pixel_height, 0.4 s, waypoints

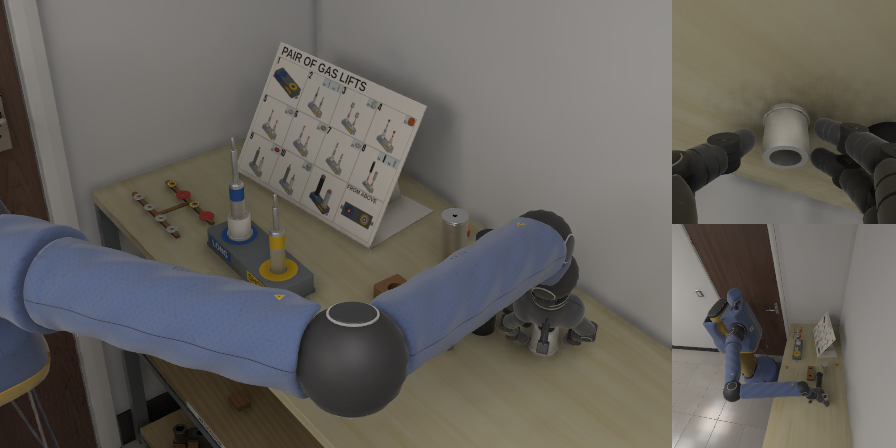R 355 1076 1223, 16 86 48, -95 0 33, 53, tips 0 -38 176, 15 37 178, -15 37 178. Base. Camera 1114, 0 57 82, 100 0 0

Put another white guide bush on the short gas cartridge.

R545332039500500500486t500507500i500492500m500492500 B500500500
